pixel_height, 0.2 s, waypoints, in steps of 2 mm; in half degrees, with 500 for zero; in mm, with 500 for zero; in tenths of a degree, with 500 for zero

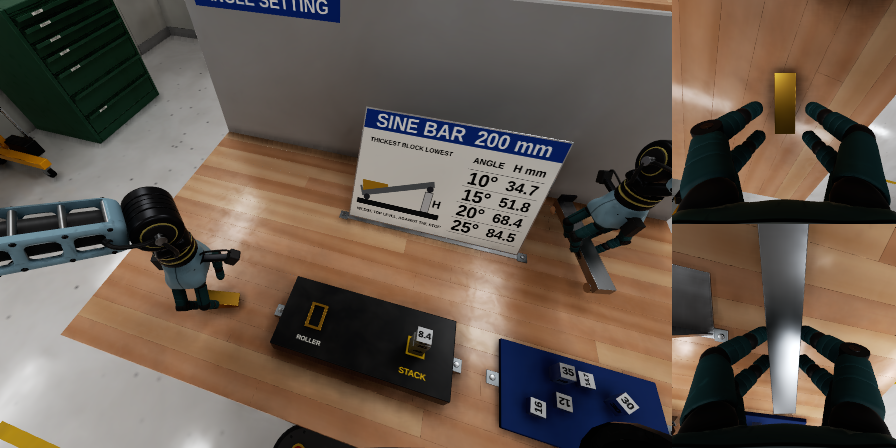R 525 548 361, 0 100 0, 100 0 -8, 27, tips 18 -22 130, 19 22 131, -19 22 131, -19 -22 131. L -251 552 253, 0 100 -1, 5 -1 -100, 44, tips 19 30 131, 19 -30 131, -19 -30 131, -19 30 131. Base. Camera 1512, 0 80 60, 100 0 0

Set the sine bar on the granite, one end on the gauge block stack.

R601253503500500500485t500522491i500468484m500467483r500534483 L205289480500500500501t500501500i500500500m500500500r500500500 B500500500
